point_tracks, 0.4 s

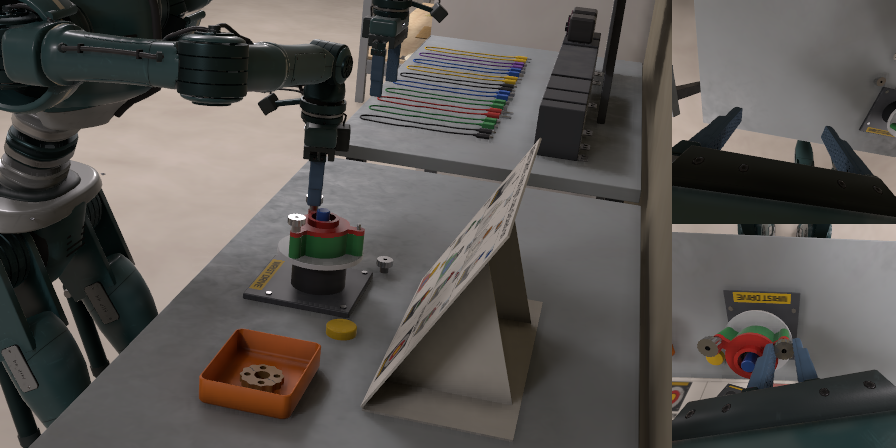R -33 -46 1704, -9 93 36, -1 -37 93, 25. L 86 -254 1967, -8 93 37, -27 33 -90, 110. Base. Camera 1540, 8 -93 -37
0: (320.7, 118.7, 1.661)
1: (313.5, 198.1, 1.684)
2: (313.9, 188.3, 1.725)
10: (389.6, 14.1, 1.923)
11: (374.5, 89.2, 1.908)
12: (391.2, 73.4, 2.025)
base: (0.000, 0.000, 0.000)

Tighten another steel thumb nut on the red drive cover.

0: (321.4, 118.2, 1.660)
1: (305.8, 194.1, 1.694)
2: (323.9, 191.2, 1.714)
10: (389.9, 14.4, 1.923)
11: (374.8, 89.4, 1.908)
12: (391.5, 73.6, 2.026)
